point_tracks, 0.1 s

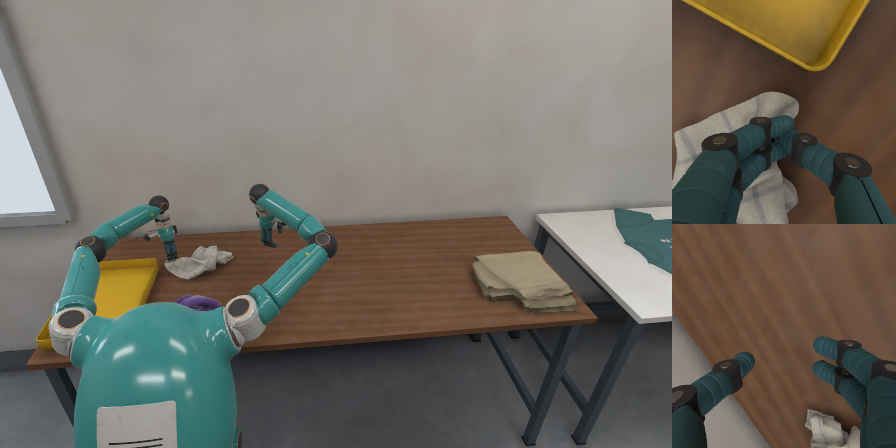R -229 49 1661, 13 64 76, -38 74 -56, 50, tips 0 -34 145, 12 33 147, -12 33 147. L -663 133 1757, 2 87 48, -51 -41 76, 0, tips 0 3 144, 12 0 145, -12 0 145. Base. Camera 1877, 0 -85 -52
0: (267.1, 215.1, 1.570)
1: (279.1, 228.9, 1.680)
2: (270.6, 242.7, 1.641)
3: (0.000, -0.034, 0.145)
4: (0.012, 0.033, 0.147)
5: (-0.012, 0.033, 0.147)
10: (164.4, 230.1, 1.699)
11: (170.2, 254.7, 1.765)
12: (171.3, 257.0, 1.750)
13: (0.000, 0.003, 0.144)
14: (0.012, 0.000, 0.145)
15: (-0.012, 0.000, 0.145)
base: (0.000, 0.000, 0.000)

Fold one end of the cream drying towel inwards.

0: (267.1, 215.2, 1.570)
1: (279.1, 228.9, 1.680)
2: (270.6, 242.7, 1.641)
10: (164.4, 229.8, 1.697)
11: (170.2, 254.5, 1.763)
12: (171.3, 256.7, 1.748)
13: (0.000, -0.020, 0.129)
14: (0.012, 0.015, 0.135)
15: (-0.012, 0.017, 0.136)
